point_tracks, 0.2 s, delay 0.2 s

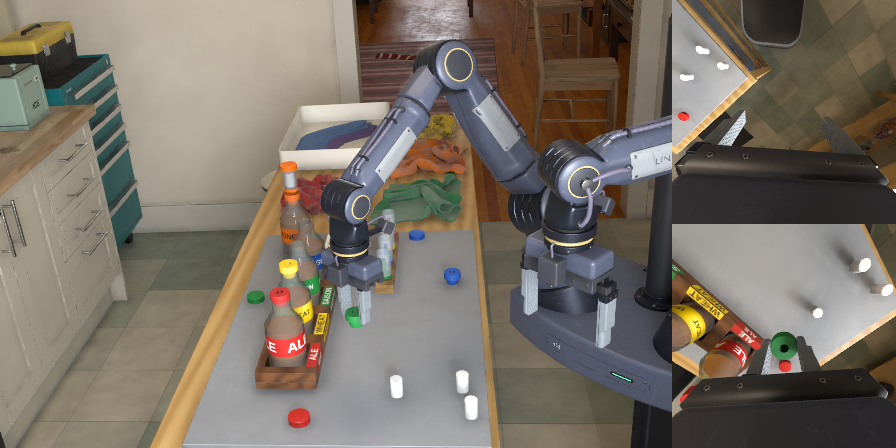R 36 162 1512, 8 90 43, 71 25 -66, 36. L 318 133 1142, 9 90 43, 63 29 -72, 110. Base. Camera 1829, -9 -90 -43
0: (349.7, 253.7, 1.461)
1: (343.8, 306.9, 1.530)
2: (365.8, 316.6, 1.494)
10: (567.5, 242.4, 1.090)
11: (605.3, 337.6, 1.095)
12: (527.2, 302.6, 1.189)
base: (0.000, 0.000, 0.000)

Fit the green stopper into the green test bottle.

0: (327.3, 217.5, 1.525)
1: (326.5, 270.5, 1.592)
2: (339.3, 277.8, 1.562)
10: (567.5, 242.3, 1.090)
11: (605.1, 337.5, 1.095)
12: (527.0, 302.6, 1.189)
base: (0.000, 0.000, 0.001)
